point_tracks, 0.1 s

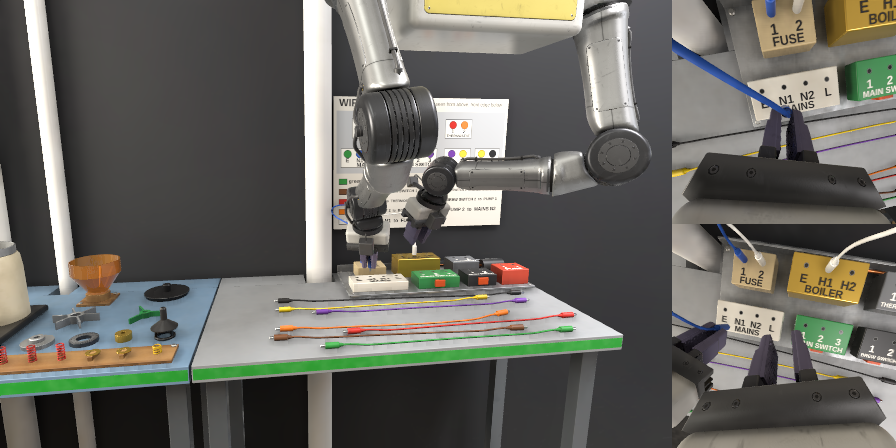R 196 29 1054, -23 79 57, 88 -9 47, 21. L 81 86 1029, 9 78 62, 98 4 -19, 11. Base. Camera 368, 0 -98 -19
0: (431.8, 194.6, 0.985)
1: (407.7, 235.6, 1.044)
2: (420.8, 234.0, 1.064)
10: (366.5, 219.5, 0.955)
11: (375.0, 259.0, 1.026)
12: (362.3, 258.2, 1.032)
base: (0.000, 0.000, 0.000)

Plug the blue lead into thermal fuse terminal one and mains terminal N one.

0: (450.1, 191.9, 0.961)
1: (424.5, 234.1, 1.020)
2: (437.5, 232.4, 1.039)
10: (367.7, 225.7, 0.977)
11: (373.8, 263.8, 1.049)
12: (365.7, 263.4, 1.053)
